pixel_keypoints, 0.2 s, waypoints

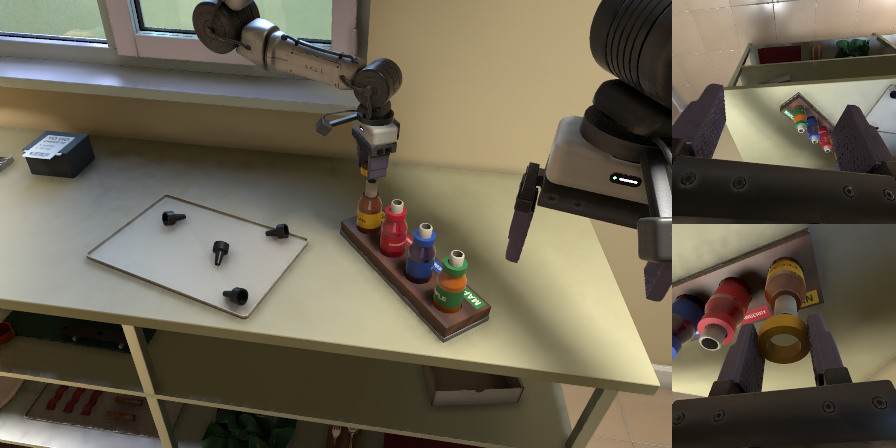R 72 -118 1026, -2 80 60, -37 -56 74, 40. L 199 25 407, -2 80 60, -92 -26 31, 94. Base. Camera 718, 2 -80 -60

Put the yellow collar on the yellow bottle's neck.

R539333507541425509529406504 L804339500674517500825576500 B500500500
